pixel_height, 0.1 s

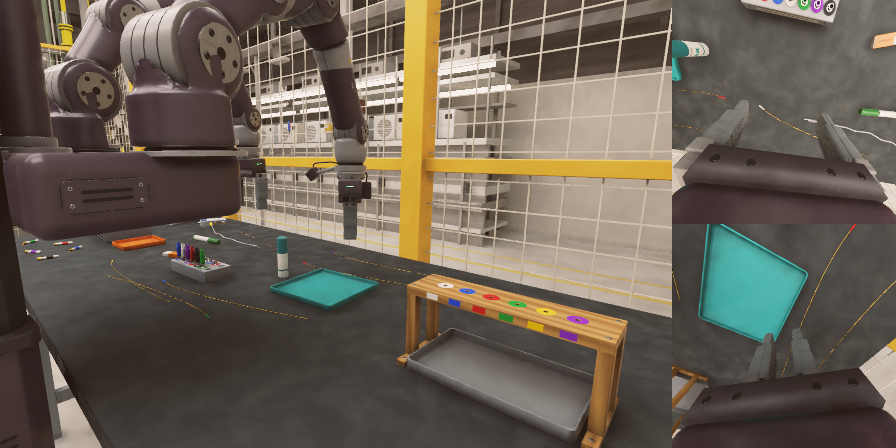R 32 179 846, 0 100 -2, 6 2 100, 25. L -238 137 1046, 0 100 0, -75 0 66, 94. Base. Camera 295, 0 19 98, 100 1 0

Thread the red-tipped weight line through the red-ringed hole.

R354245078501532499500 L249202158 B500500500
